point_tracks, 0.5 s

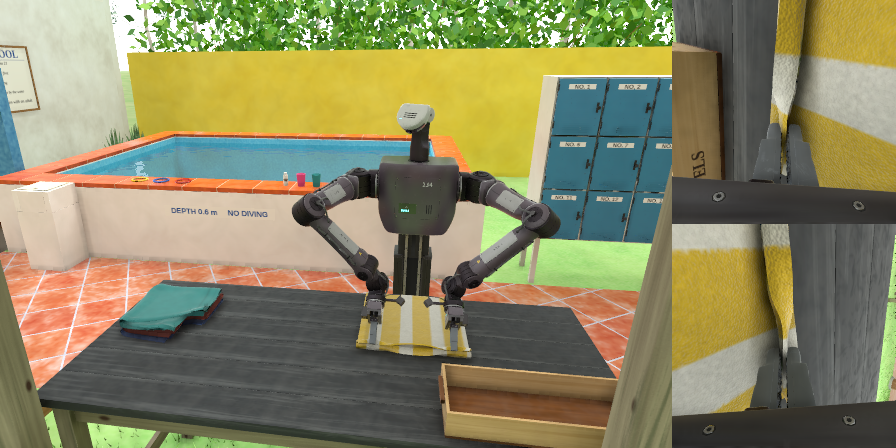R 123 391 1502, -11 88 -46, -11 -47 -88, 4. L 384 403 1463, -11 88 -46, 11 47 88, 4. Base. Camera 898, -1 -94 -34
0: (374.4, 305.4, 1.557)
1: (371.9, 340.9, 1.512)
2: (371.6, 339.2, 1.491)
10: (452.6, 311.0, 1.518)
11: (452.4, 347.7, 1.474)
12: (453.3, 346.0, 1.452)
base: (0.000, 0.000, 0.000)

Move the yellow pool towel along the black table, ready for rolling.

0: (374.4, 306.1, 1.567)
1: (371.8, 341.2, 1.518)
2: (371.6, 339.1, 1.497)
10: (452.1, 311.6, 1.527)
11: (452.2, 347.8, 1.478)
12: (453.1, 345.8, 1.457)
